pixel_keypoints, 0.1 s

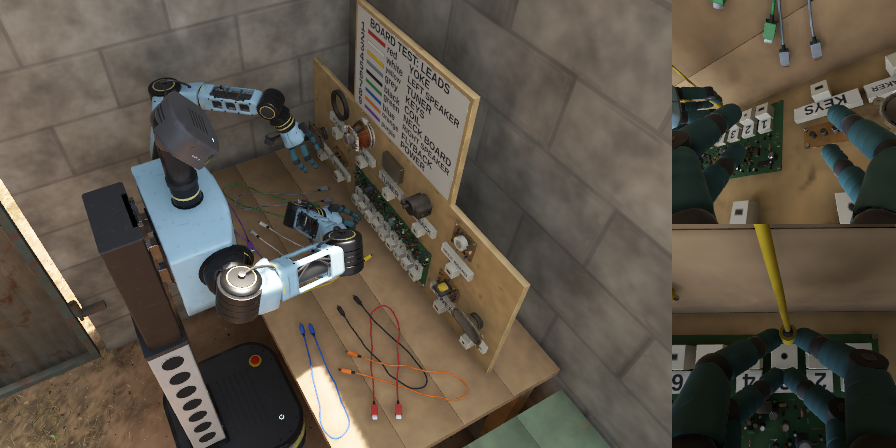R 52 -7 1678, 73 7 68, -47 -66 58, 7, tips 18 -9 132, 19 15 131, -19 5 130, -19 -6 130. L -79 -204 1680, 47 60 65, 4 -75 66, 65, tips 19 41 131, 19 -40 131, -19 -41 131, -19 41 131. Base. Camera 1318, 0 -66 -75

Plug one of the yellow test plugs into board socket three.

R487490500517498502515492498t500506498i501489496m500493497r500507497 L453358500475385502473416498t500500500i500500500r500500500 B500500500
